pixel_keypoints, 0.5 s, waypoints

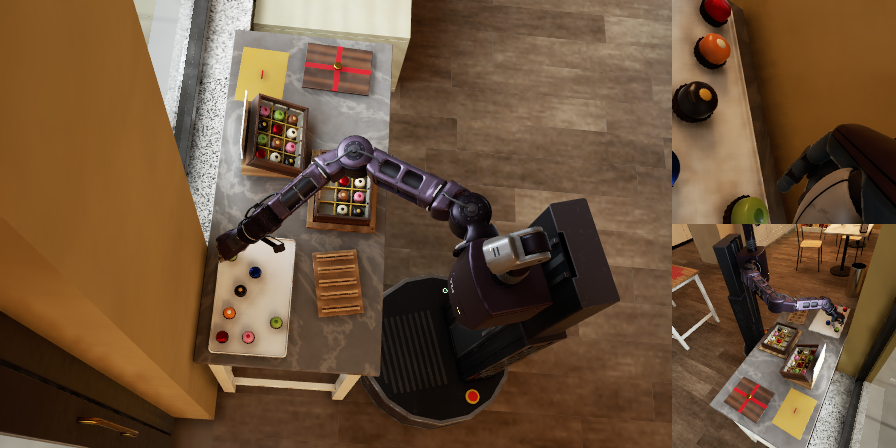R -275 74 1882, -22 14 97, -80 54 -26, 22, tips 13 15 105, 13 63 106, 6 37 62, -9 34 56, -18 33 50. Base. Camera 2683, 8 -34 -94

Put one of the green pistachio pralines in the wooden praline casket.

R399535506401537505390548507t500506500i500494500m500500499r500500500l500500500 B500500500
